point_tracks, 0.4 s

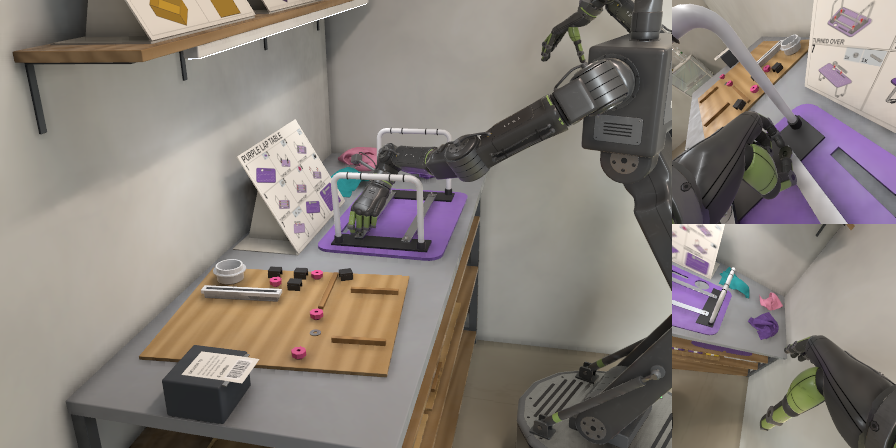R 683 -498 2089, 5 93 36, -77 -19 61, 96, tips 15 -12 123, 21 106 124, 4 106 125, -13 107 122, -28 104 102. L 65 25 1887, -9 90 43, 55 -31 77, 9, tips 18 -30 107, 18 -62 108, 7 -45 64, -10 -42 57, -21 -41 52. Base. Camera 742, -5 -93 -36
0: (564.8, 15.8, 2.046)
1: (581.2, 58.1, 2.053)
2: (543.9, 56.4, 2.124)
3: (0.015, -0.012, 0.123)
4: (0.021, 0.106, 0.124)
5: (0.004, 0.106, 0.125)
6: (-0.013, 0.107, 0.122)
7: (-0.028, 0.104, 0.102)
10: (363.6, 191.7, 1.835)
11: (361.6, 230.5, 1.898)
12: (356.0, 233.9, 1.875)
13: (0.018, -0.030, 0.107)
14: (0.018, -0.062, 0.108)
15: (0.007, -0.045, 0.064)
16: (-0.010, -0.042, 0.057)
17: (-0.021, -0.041, 0.052)
base: (0.000, 0.000, 0.000)

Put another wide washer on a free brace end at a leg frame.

0: (564.8, 15.8, 2.046)
1: (581.2, 58.1, 2.053)
2: (543.9, 56.4, 2.125)
10: (364.0, 192.5, 1.836)
11: (361.0, 231.7, 1.895)
12: (357.2, 234.1, 1.880)
13: (0.018, -0.034, 0.105)
14: (0.019, -0.058, 0.106)
17: (-0.021, -0.041, 0.053)
